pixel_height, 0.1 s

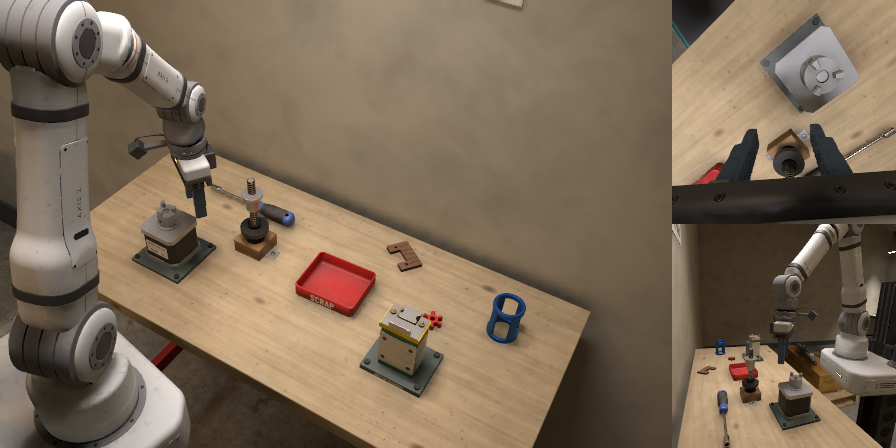R -249 845 977, 0 100 0, -43 0 90, 52. Base. Camera 1012, 1 68 74, 100 -2 0

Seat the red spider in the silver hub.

R230213154500475500500 B500500500
